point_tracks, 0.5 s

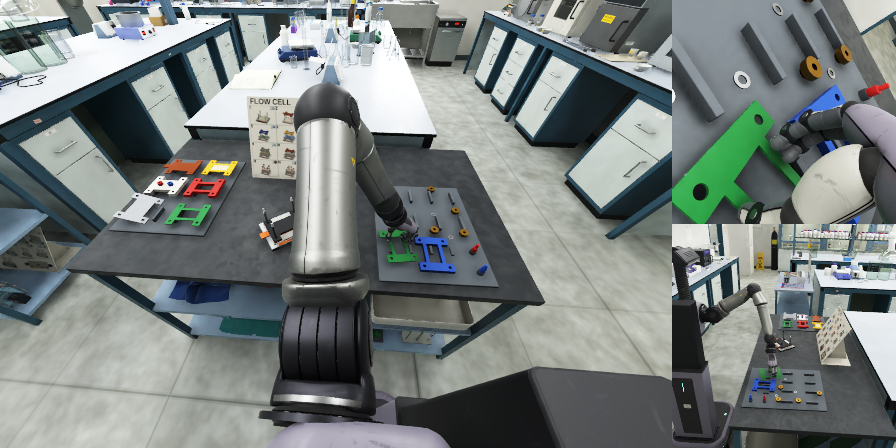R 194 46 725, -11 67 74, 98 -3 18, 45, tips 13 10 105, 20 68 106, 6 67 105, -8 34 55. Base. Head -86 49. Camera 604, 0 -66 -75
0: (410.5, 210.5, 0.636)
1: (387.1, 238.0, 0.719)
2: (406.5, 237.3, 0.730)
3: (0.013, 0.010, 0.105)
4: (0.020, 0.068, 0.106)
5: (0.006, 0.067, 0.105)
6: (-0.008, 0.034, 0.055)
base: (0.000, 0.000, 0.000)
head: (-1.499, 0.852)

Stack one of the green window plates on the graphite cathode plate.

0: (409.6, 212.2, 0.642)
1: (389.4, 239.2, 0.726)
2: (402.3, 238.8, 0.734)
3: (0.014, 0.027, 0.103)
4: (0.020, 0.058, 0.105)
5: (0.006, 0.060, 0.104)
6: (-0.008, 0.034, 0.052)
head: (-1.498, 0.851)
